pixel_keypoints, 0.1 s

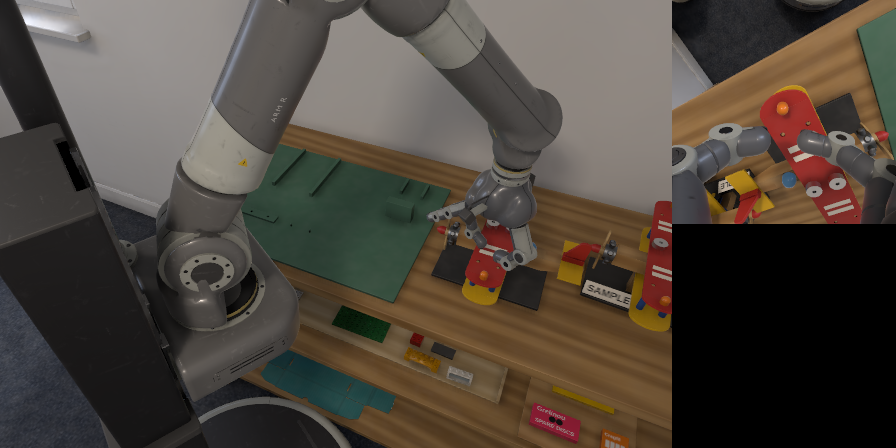R 284 52 922, 2 74 67, -55 -55 63, 23, tips 0 -24 158, 30 125 157, 0 22 160, -30 120 161. Base. Camera 1636, -2 -74 -67

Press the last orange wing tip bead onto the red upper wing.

R668445476663533478646513478t500500500i500500500m500500500r500504496
